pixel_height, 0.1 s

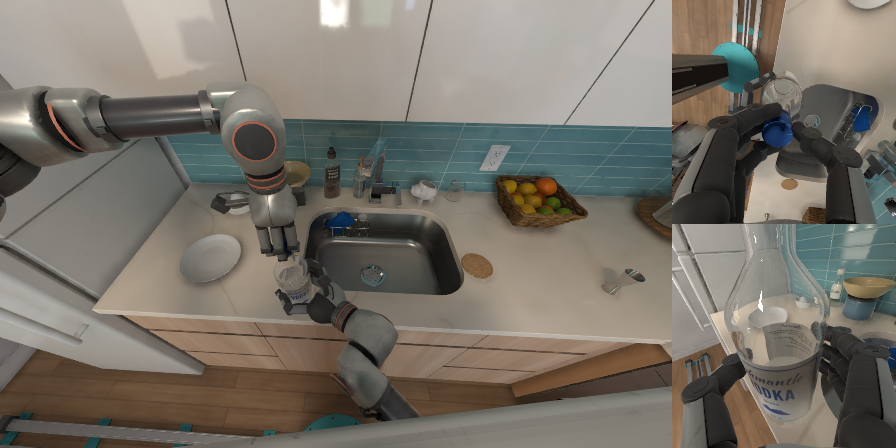R -102 519 292, -75 19 63, 64 -2 77, 73, tips 0 -46 144, 23 42 147, 0 44 146, -23 44 146. L -105 366 294, 1 100 1, -10 -1 99, 27, tips 0 17 143, 23 -11 143, 0 -28 147, -23 -6 141. Base. Camera 675, 0 73 69, 100 0 0

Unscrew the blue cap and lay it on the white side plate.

R295280157499500501485t500535493i500481497m500479497r500479497 L283241312500449500485t500475488i500504499m500532488r500503499 B500500500
